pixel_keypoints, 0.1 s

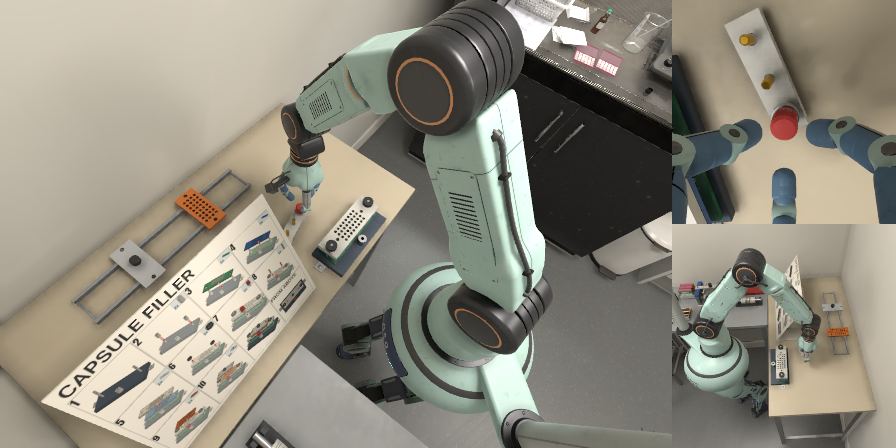R -86 -62 859, -12 53 84, -25 -83 49, 36, tips 0 -26 147, 22 13 147, -22 13 146. Base. Camera 812, 13 -47 -87

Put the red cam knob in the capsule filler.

R466419509466482506462452510t500500500i500500500m500501500 B500500500
